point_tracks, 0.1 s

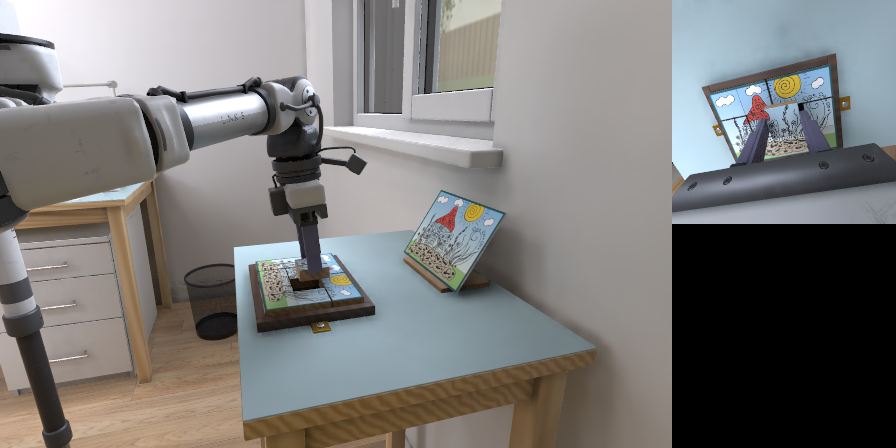R -38 51 589, 12 95 30, 26 26 -93, 44. Base. Camera 1013, -2 -96 -28
0: (298.3, 178.7, 0.553)
1: (305.7, 249.6, 0.619)
2: (314.1, 264.2, 0.560)
base: (0.000, 0.000, 0.000)

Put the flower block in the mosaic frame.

0: (292.9, 182.8, 0.544)
1: (301.0, 255.4, 0.606)
2: (308.0, 268.7, 0.554)
